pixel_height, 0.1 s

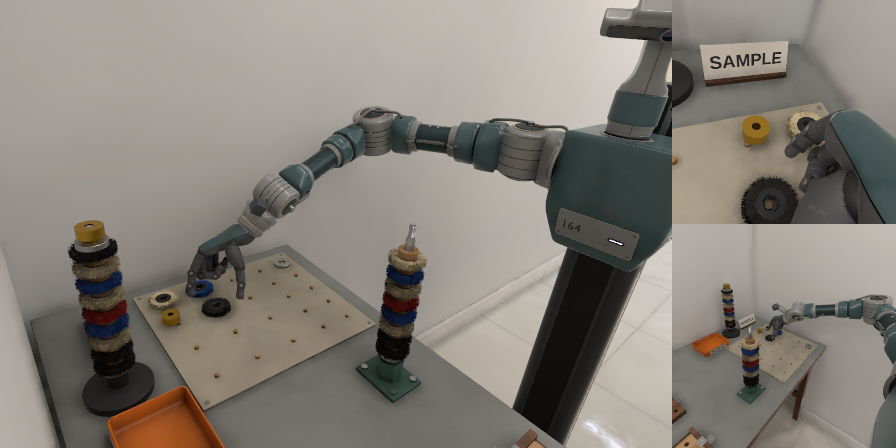R -199 492 699, 1 91 -42, -100 1 0, 54, tips 15 0 125, 15 93 125, 7 43 74, -10 40 66, -22 39 60. Base. Camera 535, 3 43 90, 100 -8 0

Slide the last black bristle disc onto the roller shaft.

R215296031500500500495t500504500i500496500m500501499r500500499l500500500 B500500500
